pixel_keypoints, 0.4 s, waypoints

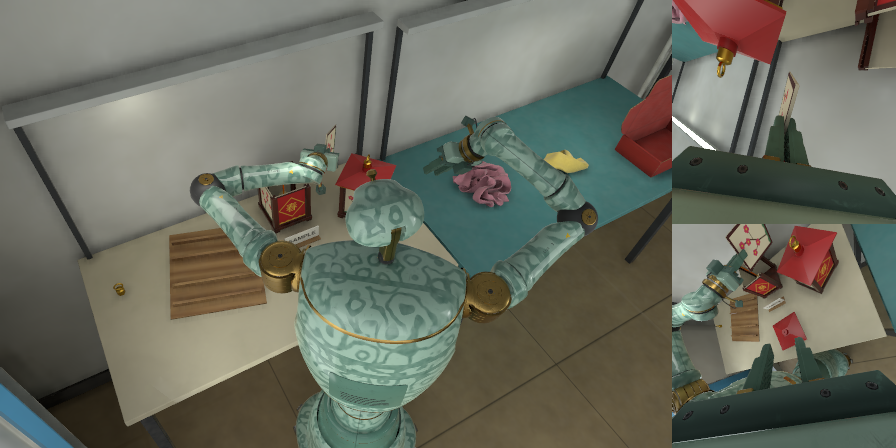R 263 -146 1406, -57 31 76, 81 3 59, 30. L -32 -230 1654, 19 -38 91, -98 -15 14, 3. Base. Camera 1445, 3 -64 -77

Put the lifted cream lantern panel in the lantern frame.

R629391500589417500602420500 L476375501477385507481385508 B500500500
